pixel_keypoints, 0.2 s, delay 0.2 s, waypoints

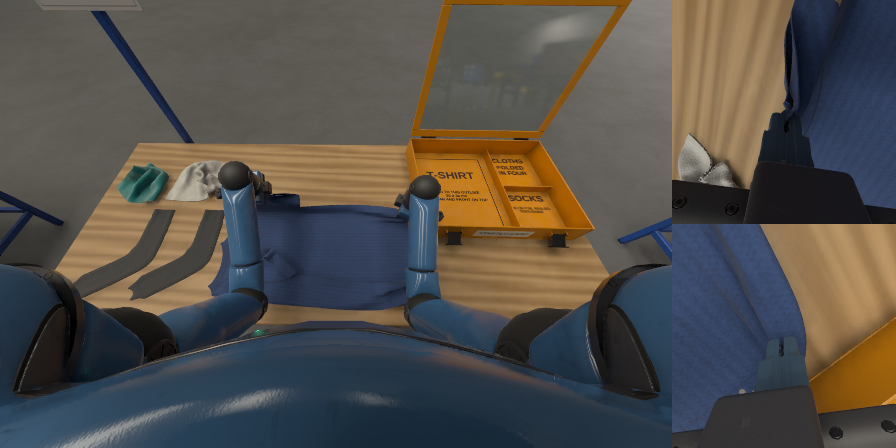R 239 -39 819, 0 25 97, 41 -88 23, 2. L -242 -98 766, 0 7 100, 8 99 -7, 3. Base. Head 0 60. Camera 746, 0 -50 -87

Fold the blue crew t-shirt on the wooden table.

R575476487563494492566482492 L412466466427475473427469471 B500500500 E504496
